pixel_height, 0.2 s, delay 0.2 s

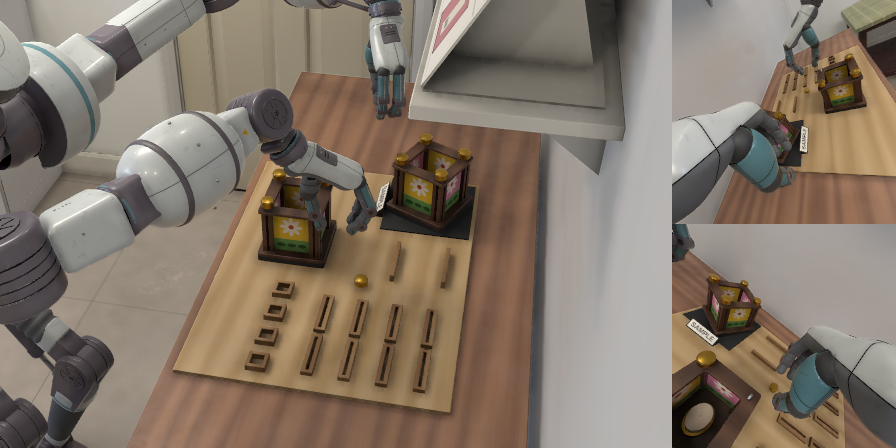R 2 974 1234, 2 100 1, 100 -2 -4, 33, tips 21 31 153, 34 85 155, 9 85 155. L 95 947 1575, -2 100 -1, -28 0 96, 29, tips 21 -33 153, 34 -83 155, 9 -83 154. Base. Camera 1114, 0 62 78, 100 0 0

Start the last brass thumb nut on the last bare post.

R349231122500466500499t500500500i499501500m500500500 L382103166500500500499t500500500i500500500m500500500 B500500500
